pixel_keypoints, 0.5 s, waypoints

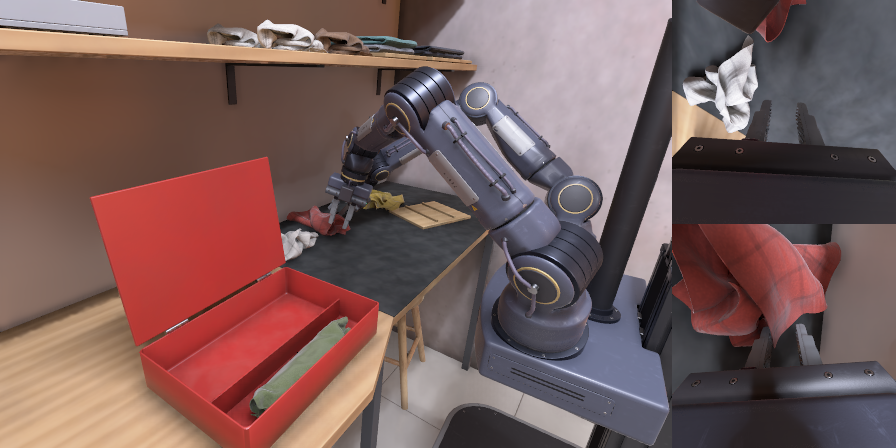R -1 -44 1242, -55 56 62, -62 -77 15, 28. L 8 -7 1028, -28 86 42, 93 35 -11, 30. Base. Camera 471, 2 -93 -38

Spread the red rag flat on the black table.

R521448499502487500497476498 L515435500
